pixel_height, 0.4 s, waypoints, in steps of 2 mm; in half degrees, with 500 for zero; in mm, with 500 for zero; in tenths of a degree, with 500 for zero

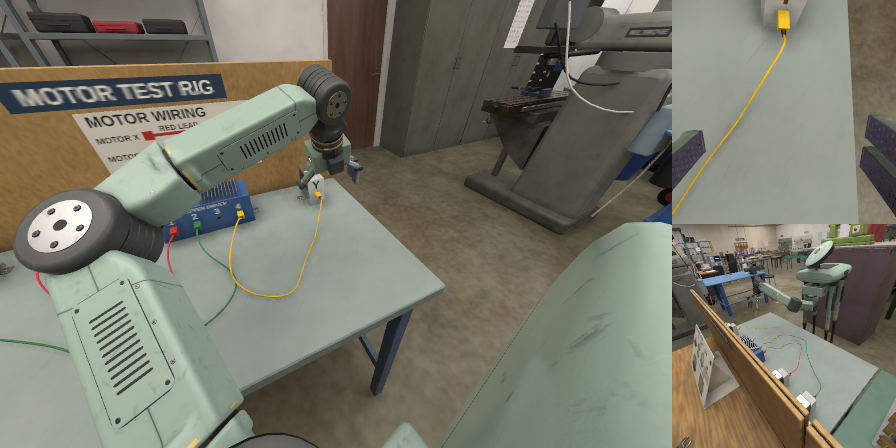R -15 290 523, 2 91 41, 90 -19 40, 120. Base. Camera 1340, 0 62 78, 100 0 0

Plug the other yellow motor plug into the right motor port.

done
